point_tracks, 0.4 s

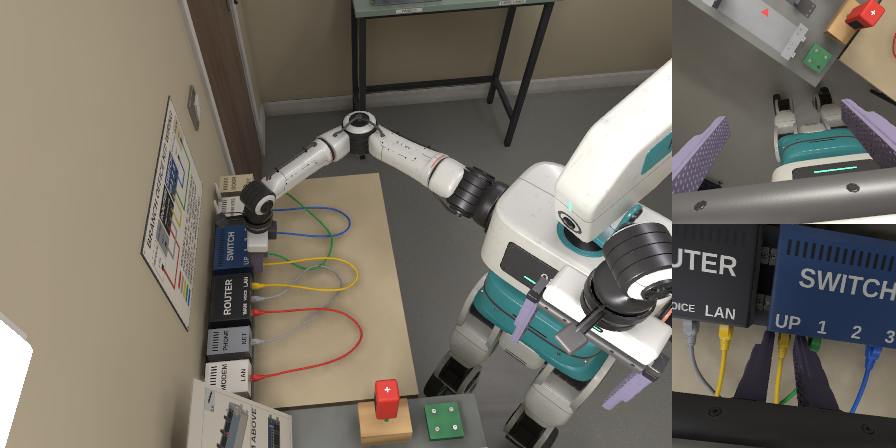R -202 102 1355, -11 62 78, -8 -79 61, 22. L 314 193 716, 4 61 79, -73 -53 44, 128. Base. Camera 2075, -4 -61 -79
0: (256.9, 234.3, 1.262)
1: (257.1, 268.8, 1.342)
2: (257.3, 255.4, 1.368)
10: (594.0, 324.0, 0.621)
11: (515.7, 330.4, 0.749)
12: (614.8, 400.1, 0.684)
base: (0.000, 0.000, 0.000)

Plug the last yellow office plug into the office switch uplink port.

0: (259.5, 227.8, 1.242)
1: (259.5, 269.5, 1.311)
2: (259.8, 243.7, 1.360)
10: (593.8, 323.9, 0.621)
11: (515.5, 330.3, 0.749)
12: (614.6, 400.0, 0.684)
